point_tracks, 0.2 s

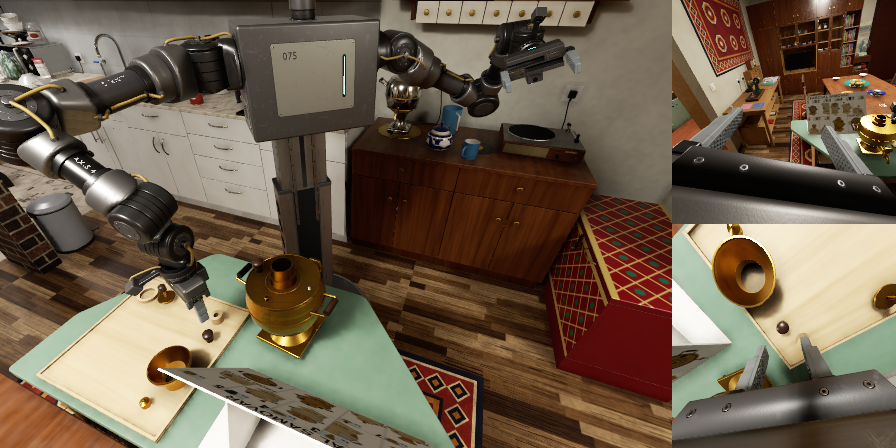R -319 197 721, 1 80 60, -75 -39 54, 46. L 432 -310 661, -25 70 -67, -88 13 46, 110. Base. Camera 713, -1 -80 -60
0: (180.0, 272.1, 0.649)
1: (203.5, 316.9, 0.703)
2: (188.9, 301.5, 0.738)
10: (530.5, 56.3, 0.741)
11: (505.3, 86.0, 0.691)
12: (578.2, 64.8, 0.631)
base: (0.000, 0.000, 0.000)

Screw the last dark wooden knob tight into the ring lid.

0: (180.5, 273.4, 0.651)
1: (203.9, 318.0, 0.705)
2: (189.4, 302.5, 0.741)
10: (530.5, 56.4, 0.741)
11: (505.3, 86.1, 0.691)
12: (578.3, 65.0, 0.631)
